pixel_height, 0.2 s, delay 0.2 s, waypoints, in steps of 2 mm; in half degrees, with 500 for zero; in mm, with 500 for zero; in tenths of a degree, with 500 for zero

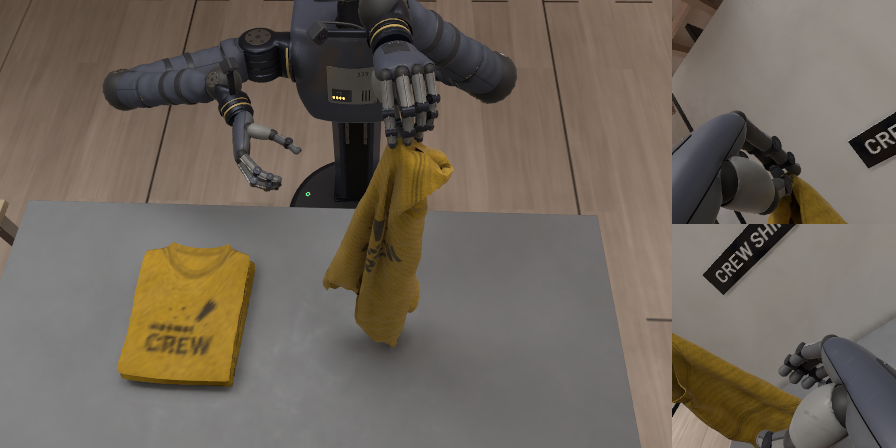R -133 901 622, 88 22 -43, -44 3 -90, 60, tips 15 10 125, 21 84 125, 4 84 125, -12 85 122, -28 87 109. L 59 618 467, 11 55 -83, -5 83 55, 0, tips 12 -43 123, 23 -52 126, 4 -55 125, -12 -49 122, -28 -50 109. Base. Camera 2179, -3 88 48, 100 4 0

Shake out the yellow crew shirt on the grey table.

R293172627504513508501t500500500i500501500m500501500r500500500 L389149773496483500500t507473487i496517492m500507497r500499500l500500500
